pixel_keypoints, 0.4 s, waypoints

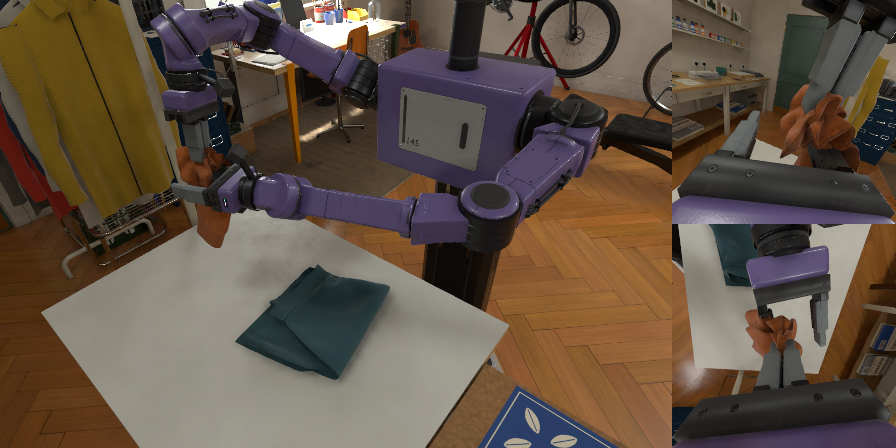R -260 -134 800, 0 87 49, -35 46 -82, 8. L -280 -84 810, -94 -17 31, 35 -58 74, 66. Base. Camera 1567, -5 -80 -60

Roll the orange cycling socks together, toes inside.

R346307470366396487359404494 L409448500369417503341453497 B500500500
